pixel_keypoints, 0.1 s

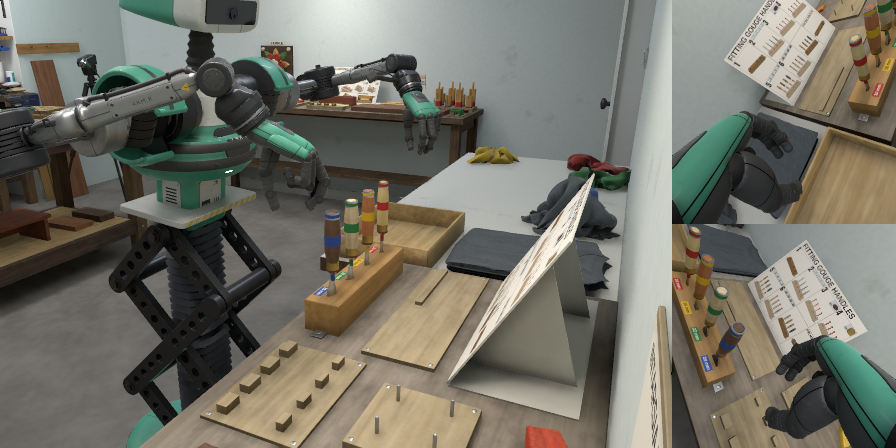R -69 -36 909, 1 95 32, 99 -6 16, 40, tips 15 19 124, 24 74 125, 7 74 125, -10 40 66, -22 39 60. L 202 -192 1433, 0 95 31, -47 -28 84, 36, tips 15 -21 124, 24 -72 125, 6 -72 125, -9 -40 66, -21 -39 59. Base. Camera 524, 0 -95 -32

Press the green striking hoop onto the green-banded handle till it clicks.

R431368445415486449452484447t500500500i500500500m500500500r500500500l500500499 L582311500572381502587387498t499500500l500500500 B500500500
